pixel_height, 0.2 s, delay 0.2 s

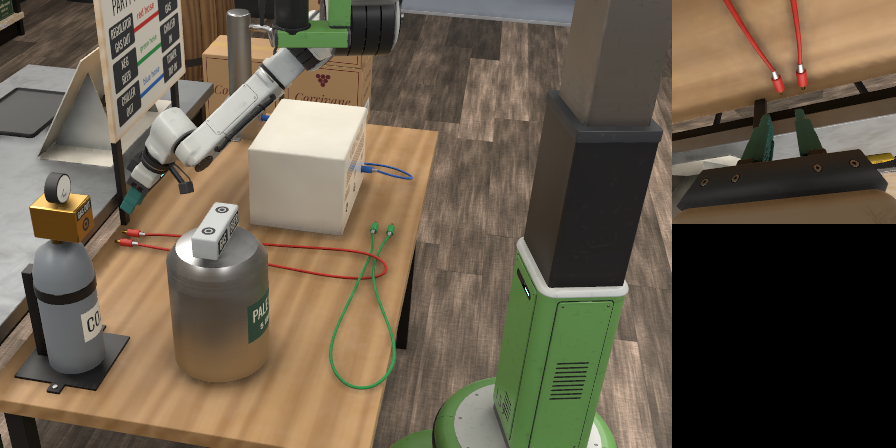R -425 923 1608, -50 85 14, -26 0 -97, 32. Base. Camera 1016, 1 52 86, 100 -3 0

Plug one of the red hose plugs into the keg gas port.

R129203089500498501500 B500500500
